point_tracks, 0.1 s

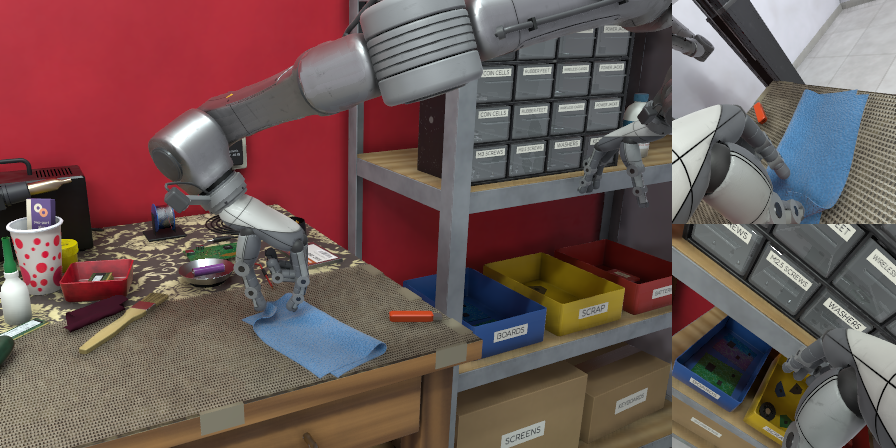R 506 -56 1184, 0 95 30, -45 -27 85, 104, tips 9 -10 133, 25 112 135, 7 113 135, -11 113 131. L -81 104 868, 1 95 31, -100 0 2, 14, tips 15 -30 134, 16 -72 135, 7 -47 78, -10 -43 69. Camera 1148, 0 -95 -30
0: (619.6, 127.1, 1.147)
1: (639.8, 200.4, 1.131)
2: (584.8, 184.9, 1.236)
3: (0.009, -0.010, 0.133)
4: (0.025, 0.112, 0.135)
5: (0.007, 0.113, 0.135)
6: (-0.011, 0.113, 0.131)
10: (271.6, 214.8, 0.831)
11: (262.3, 300.0, 0.868)
12: (287.5, 300.1, 0.867)
13: (0.015, -0.030, 0.134)
14: (0.016, -0.072, 0.135)
15: (0.007, -0.047, 0.078)
16: (-0.010, -0.043, 0.069)

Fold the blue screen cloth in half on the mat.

0: (619.7, 127.1, 1.147)
1: (639.8, 200.5, 1.131)
2: (584.8, 184.9, 1.236)
10: (271.4, 214.9, 0.831)
11: (260.4, 300.1, 0.868)
12: (289.1, 300.2, 0.867)
13: (0.014, -0.026, 0.134)
14: (0.016, -0.076, 0.135)
15: (0.006, -0.048, 0.080)
16: (-0.011, -0.043, 0.071)
